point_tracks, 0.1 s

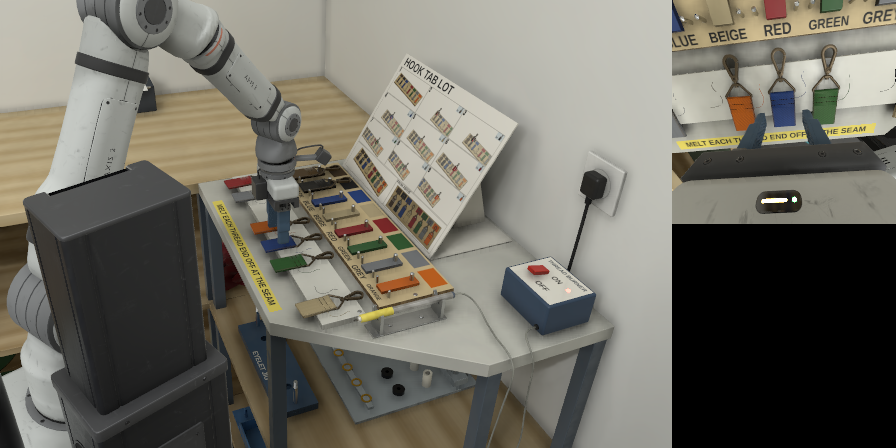R -111 9 1266, -3 85 52, 38 49 -78, 52. Base. Camera 1533, 3 -85 -53
0: (276.1, 171.7, 1.203)
1: (271.4, 218.6, 1.294)
2: (283.0, 237.4, 1.238)
base: (0.000, 0.000, 0.000)

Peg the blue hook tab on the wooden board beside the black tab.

0: (276.2, 173.1, 1.205)
1: (271.4, 219.9, 1.296)
2: (283.0, 238.7, 1.239)
